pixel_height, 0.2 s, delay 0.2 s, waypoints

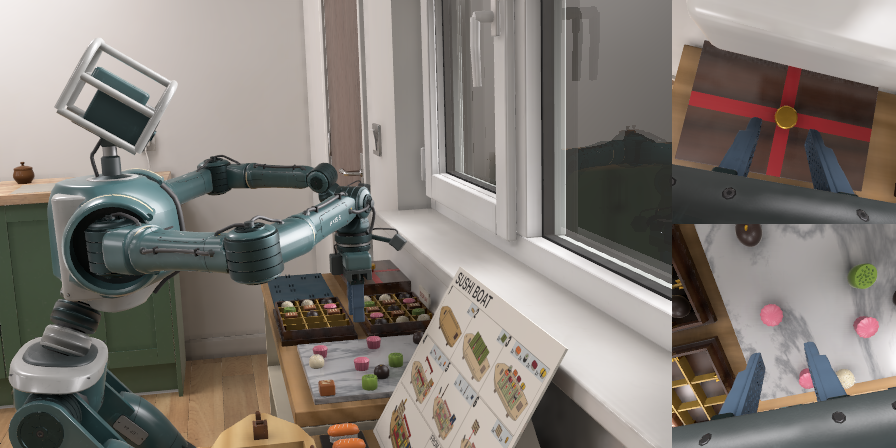R 17 457 1594, 0 100 -1, 14 -1 -99, 42. L 41 454 2134, 42 91 6, 14 0 -99, 46. Base. Camera 544, -1 18 98, 100 5 0

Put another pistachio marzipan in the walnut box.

R390327080497499499500 L360250090500500501500 B500500500
